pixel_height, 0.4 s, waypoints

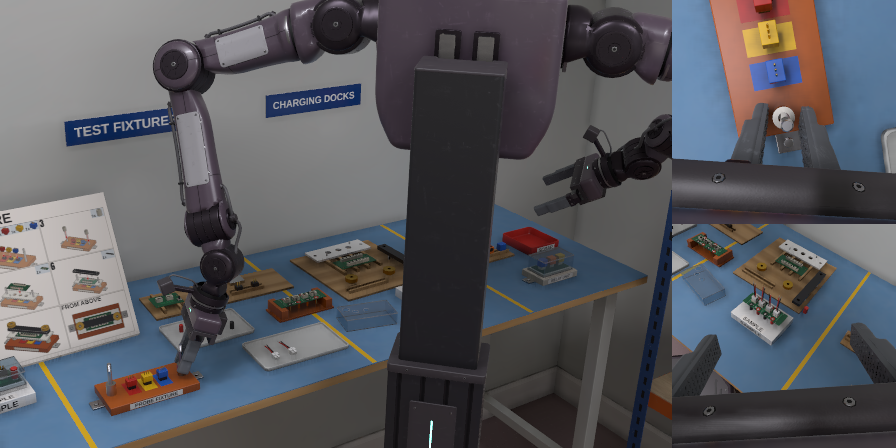R 450 642 1752, -76 52 39, 32 -22 92, 110. L -265 882 1455, -36 93 -11, -29 0 96, 26. Base. Camera 922, 1 38 93, 100 -2 0

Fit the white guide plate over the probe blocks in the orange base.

R545193280500500500500 L183334094500501500540 B500500500
